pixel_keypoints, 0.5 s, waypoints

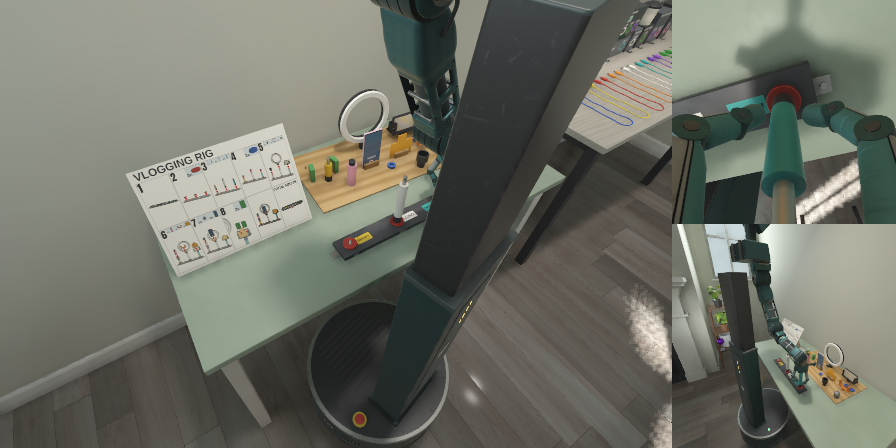R 341 -121 1115, 0 66 76, 96 20 -18, 38, tips 0 -27 152, 24 14 152, -23 14 152. Base. Camera 846, 0 -65 -76

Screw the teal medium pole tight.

R618394500602448482615433518t500500500i499500499m500500499 B499500500
